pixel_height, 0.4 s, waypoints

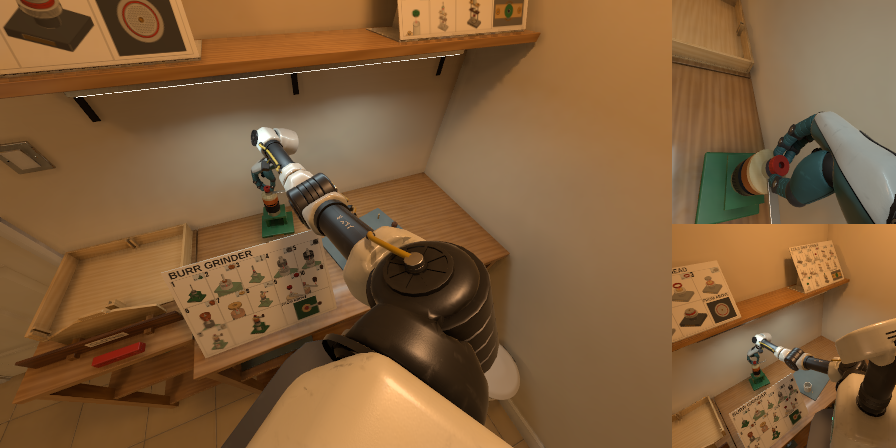R -262 551 667, 0 100 0, -95 0 30, 19, tips 14 29 124, 24 63 125, 7 62 125, -10 40 62, -21 39 56. Base. Head -55 49. Camera 772, 0 75 66, 100 0 0

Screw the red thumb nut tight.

R266187223501558500485t502513496i499493498m500495498r500501496l500501497 B500500500
